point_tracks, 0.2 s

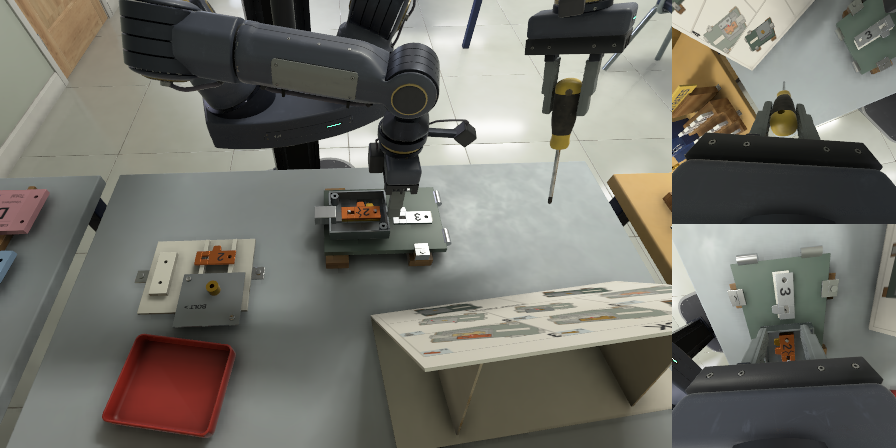R 96 -45 640, 2 58 81, 2 81 -58, 46. L 329 -171 535, 18 82 55, -75 -25 61, 33. Base. Camera 582, -2 -58 -82
0: (399.7, 143.8, 0.542)
1: (389.2, 182.2, 0.659)
2: (393.3, 212.2, 0.620)
10: (580.3, 8.9, 0.469)
11: (544.4, 102.8, 0.551)
12: (586.2, 104.9, 0.518)
base: (0.000, 0.000, 0.000)

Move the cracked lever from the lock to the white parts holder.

0: (368.5, 145.2, 0.546)
1: (363.5, 183.0, 0.663)
2: (365.9, 212.9, 0.624)
10: (580.0, 8.4, 0.468)
11: (547.8, 102.7, 0.547)
12: (582.1, 104.4, 0.521)
